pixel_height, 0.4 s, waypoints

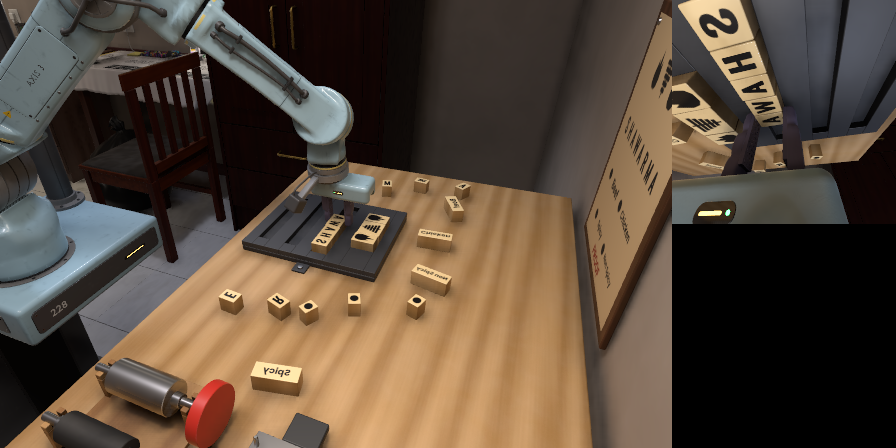R -11 410 678, 5 99 12, -92 0 38, 27. Base. Camera 449, -1 54 84, 100 1 0

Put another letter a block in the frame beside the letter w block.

R331214038499500501515 B500500500
